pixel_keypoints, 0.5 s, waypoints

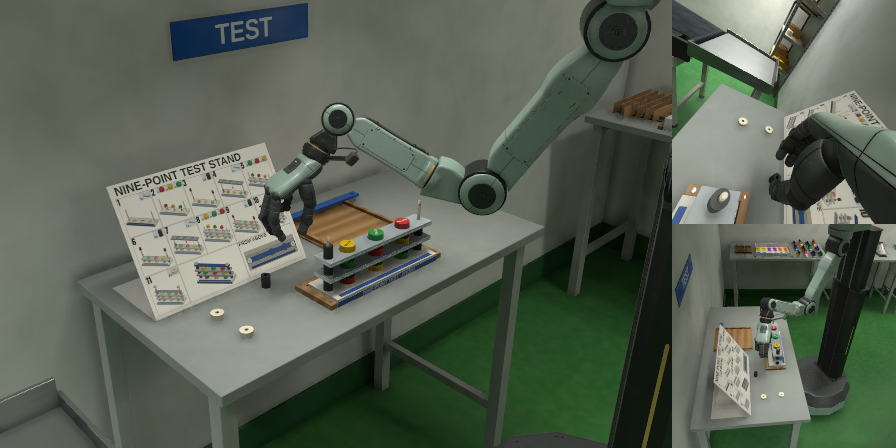R -99 13 1630, 1 91 41, -92 17 -36, 32, tips 19 31 149, 30 82 150, 8 82 150, -13 48 80. Base. Camera 863, 0 -90 -43

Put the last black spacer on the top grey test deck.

R427482534439548538418559529t500501500i500499500m500499500r500500500 B500500500
